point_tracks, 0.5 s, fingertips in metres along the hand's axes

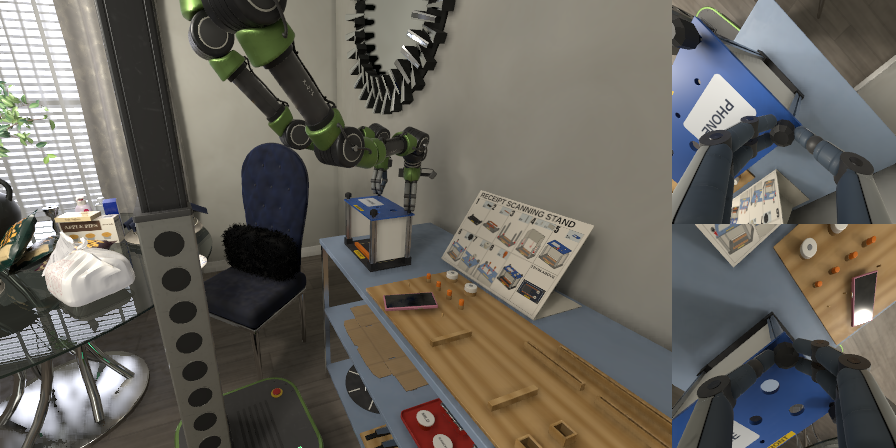R 264 -65 1181, -3 98 18, -23 17 -96, 18, tips 0 -17 145, 12 18 146, -12 18 146. L 185 -145 1405, -9 98 19, 52 -12 84, 19, tips 0 19 145, 12 -16 146, -12 -18 147. Base. Camera 582, -2 -94 -34
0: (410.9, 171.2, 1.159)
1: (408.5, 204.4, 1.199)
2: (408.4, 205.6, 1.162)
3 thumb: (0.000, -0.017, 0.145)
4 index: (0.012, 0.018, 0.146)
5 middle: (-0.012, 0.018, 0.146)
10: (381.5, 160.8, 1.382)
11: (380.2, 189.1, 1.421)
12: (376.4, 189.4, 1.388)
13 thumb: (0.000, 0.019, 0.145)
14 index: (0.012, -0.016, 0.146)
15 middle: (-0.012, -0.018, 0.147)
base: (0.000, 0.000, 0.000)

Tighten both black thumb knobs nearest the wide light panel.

0: (409.2, 170.9, 1.160)
1: (407.0, 204.0, 1.202)
2: (409.9, 205.5, 1.158)
3 thumb: (0.000, -0.021, 0.145)
4 index: (0.012, 0.022, 0.146)
5 middle: (-0.012, 0.022, 0.146)
10: (379.9, 160.4, 1.383)
11: (378.9, 188.7, 1.425)
12: (377.0, 189.2, 1.382)
13 thumb: (0.000, 0.023, 0.145)
14 index: (0.012, -0.020, 0.147)
15 middle: (-0.012, -0.022, 0.147)
